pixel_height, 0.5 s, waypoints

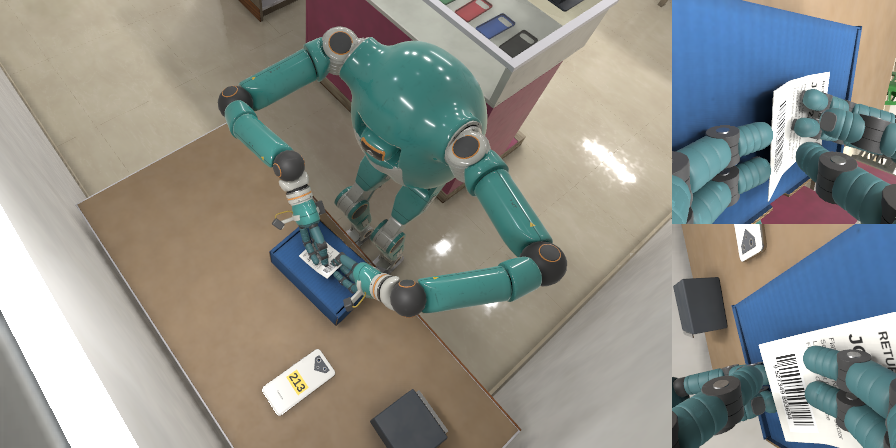R 29 1032 442, 35 58 -73, -27 81 52, 23, tips 0 -21 146, 12 19 147, -12 20 147. L 72 1031 418, -54 65 53, -46 -76 46, 13, tips 0 16 145, 12 -15 147, -12 -15 147. Base. Camera 1134, 5 89 46, 100 -6 0

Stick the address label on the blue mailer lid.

R320259090501500499513t500500500i500515502m500512501 L339268102500500500501t500499500i500500500m500500500 B500500500
